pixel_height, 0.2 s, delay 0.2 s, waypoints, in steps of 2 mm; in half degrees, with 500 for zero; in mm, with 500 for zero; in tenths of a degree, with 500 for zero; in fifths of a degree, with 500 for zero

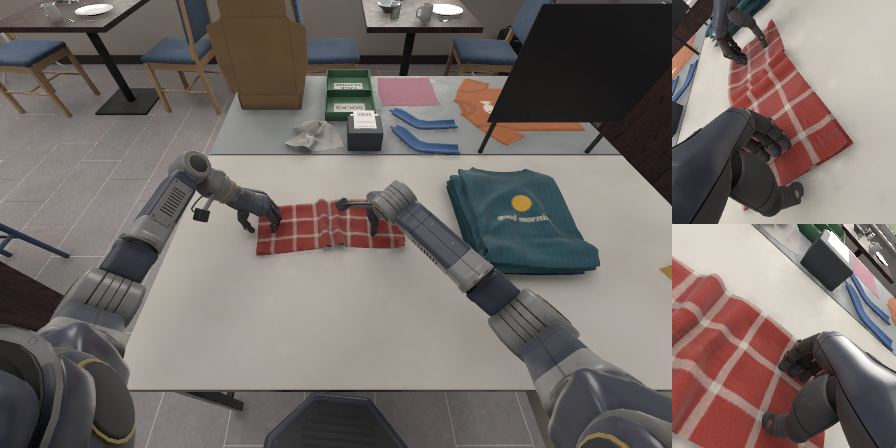R 101 615 486, 0 100 0, 0 0 100, 52, tips 15 13 124, 21 80 125, 4 80 125, -13 81 122, -28 83 109. L -204 614 464, -1 100 0, -99 -1 -11, 40, tips 15 -20 124, 22 -76 126, 4 -74 125, -13 -75 122, -28 -77 109. Base. Head 5 52. Camera 1431, 0 79 61, 100 0 0

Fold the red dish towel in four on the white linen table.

R371222407501500500501t500500500i500500500m500500500r500501500l500500500 L255228407500499500499t500500500i499503499m500501500r500500500l500500500 B500500500
